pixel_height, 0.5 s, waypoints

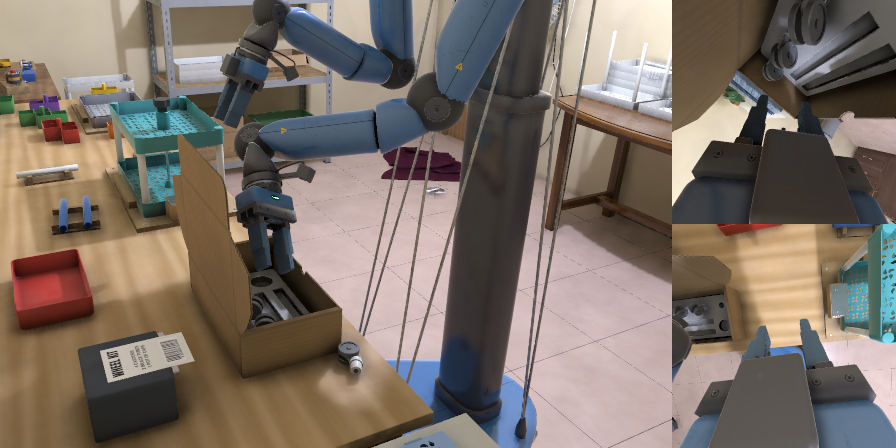R -210 344 1244, -39 89 -23, -50 0 87, 43. L -91 497 921, 20 68 -71, 64 46 62, 43. Base. Camera 617, 1 42 91, 100 -2 0

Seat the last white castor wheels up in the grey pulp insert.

R226117272500500499500 L293276119511426531500 B500500500
